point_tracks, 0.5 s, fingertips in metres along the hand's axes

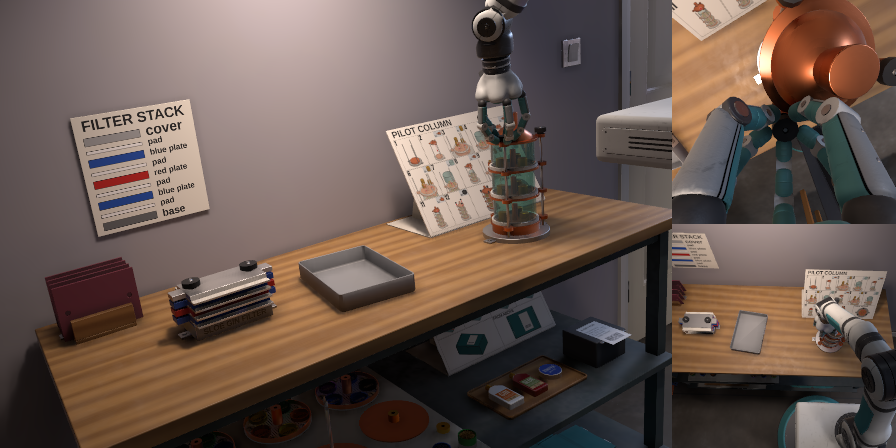R 379 -201 1437, 21 87 44, 65 21 -73, 26, tips 0 -20 146, 20 -7 147, 13 17 147, -13 18 146, -20 -7 147. Base. Camera 515, -12 -95 -28
0: (497.3, 82.7, 1.385)
1: (494.0, 133.2, 1.454)
2: (511.1, 135.3, 1.421)
3 thumb: (0.000, -0.020, 0.146)
4 index: (0.020, -0.007, 0.147)
5 middle: (0.013, 0.017, 0.147)
6 ring: (-0.013, 0.018, 0.146)
7 little: (-0.020, -0.007, 0.147)
base: (0.000, 0.000, 0.000)

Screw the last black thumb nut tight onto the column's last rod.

0: (498.0, 82.0, 1.390)
1: (502.0, 132.6, 1.449)
2: (503.6, 136.0, 1.426)
3 thumb: (0.000, -0.006, 0.138)
4 index: (0.000, 0.000, 0.134)
5 middle: (0.000, 0.000, 0.134)
6 ring: (-0.001, 0.001, 0.134)
7 little: (0.001, 0.000, 0.134)
